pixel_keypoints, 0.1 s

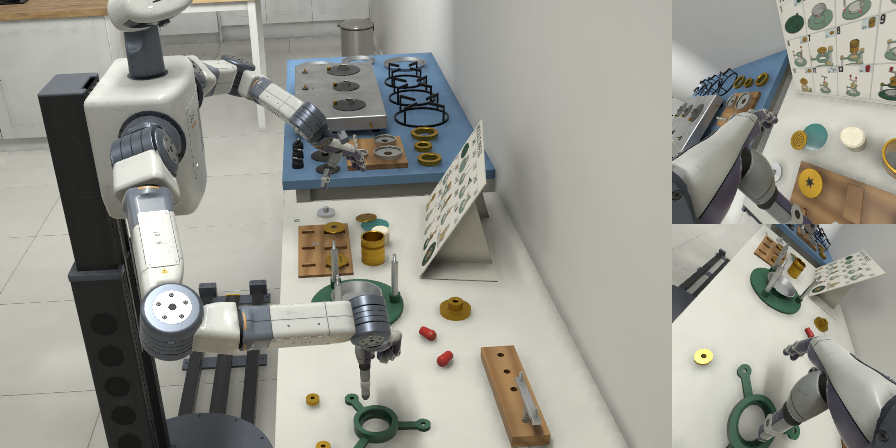R 67 282 1504, 4 88 47, 20 -47 86, 96, tips 15 -12 123, 24 105 124, 6 106 125, -10 40 66, -21 39 60. L 19 -117 2102, 4 88 47, -67 37 -64, 96, tips 15 28 114, 21 -122 114, 4 -123 115, -12 -122 112, -29 -119 91. Base. Camera 1047, -4 -88 -47

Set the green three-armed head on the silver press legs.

R537677484535786483541726485t499500500i500500500m500500500l500500500 L505370500t500500500i500500500m500500499r500500500l500499499 B500500500
